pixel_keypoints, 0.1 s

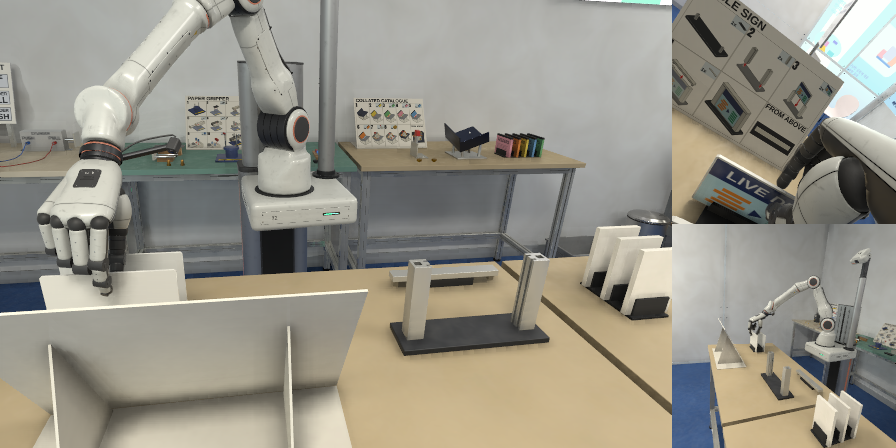R -374 90 722, -2 95 31, 8 31 -95, 8, tips 22 46 176, 22 89 178, 9 62 105, -14 57 94, -30 55 85. Base. Camera 502, 3 -93 -36

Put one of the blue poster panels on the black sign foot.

R265475500278575496273583503t500504500i500496500m500500500r500500500l500500500 B500500500
